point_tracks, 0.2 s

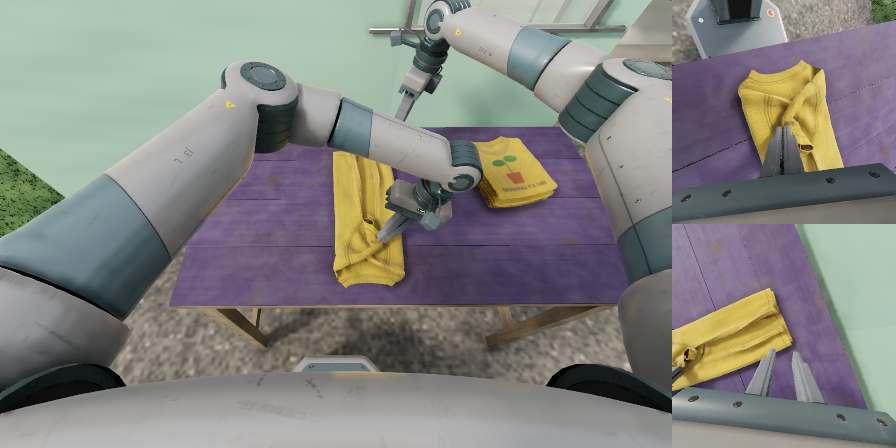R 168 -271 781, -20 52 83, 49 -68 54, 30. L 118 29 698, -36 50 79, -92 -33 -21, 2. Base. Head 0 58. Camera 648, 0 -53 -85
0: (415.6, 83.4, 0.682)
1: (392.9, 128.6, 0.768)
2: (399.7, 119.5, 0.795)
10: (411.4, 208.7, 0.604)
11: (379.3, 233.5, 0.696)
12: (387.4, 236.4, 0.701)
base: (0.000, 0.000, 0.000)
head: (0.000, 1.011)

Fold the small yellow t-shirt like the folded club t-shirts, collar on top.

0: (415.6, 83.4, 0.682)
1: (392.9, 128.6, 0.768)
2: (399.6, 119.5, 0.795)
10: (412.4, 209.9, 0.607)
11: (380.0, 234.3, 0.699)
12: (387.2, 237.0, 0.703)
